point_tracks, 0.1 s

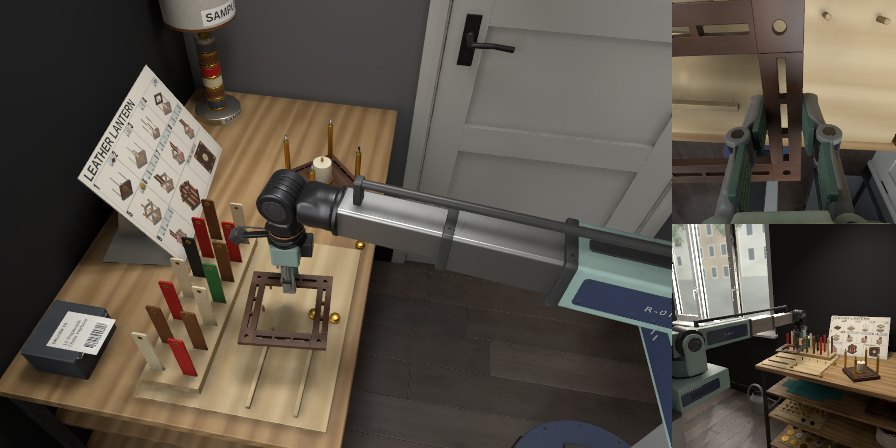R -90 110 990, -1 68 74, 7 -73 68, 27. Base. Camera 917, 1 -68 -74
0: (285.9, 238.7, 0.902)
1: (288.1, 287.8, 0.974)
2: (291.3, 268.9, 1.006)
base: (0.000, 0.000, 0.000)

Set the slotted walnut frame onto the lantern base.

0: (289.5, 203.9, 0.935)
1: (292.6, 251.8, 1.012)
2: (293.2, 238.7, 1.035)
